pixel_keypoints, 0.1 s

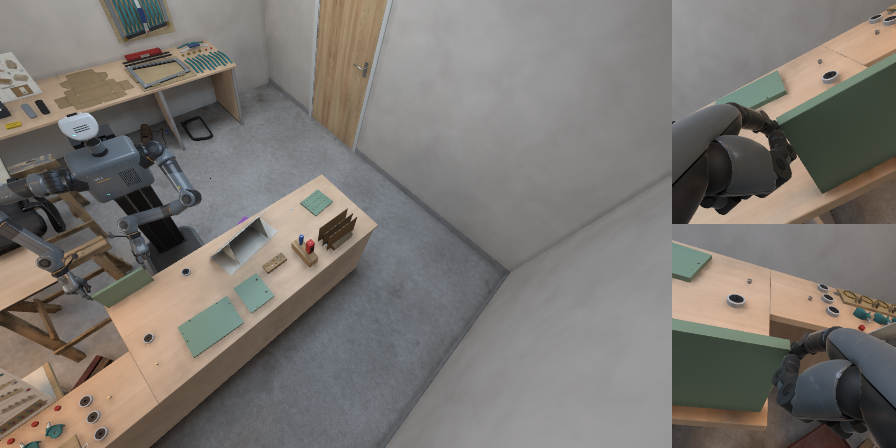R -1278 335 1451, 15 45 88, 39 79 -47, 0, tips 35 77 95, 30 110 120, 6 40 65, -13 37 60. L -1091 202 1577, -19 72 66, -72 -56 41, 0, tips 36 -77 95, 29 -107 122, 6 -40 65, -13 -38 59. Base. Camera 1700, 13 -54 -83

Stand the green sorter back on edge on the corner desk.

R232586497255592497255597497t500500500i499494502m500500500r500500500 L300532495305551495306555495t499500501i500499500m500500500r500501500 B500500500
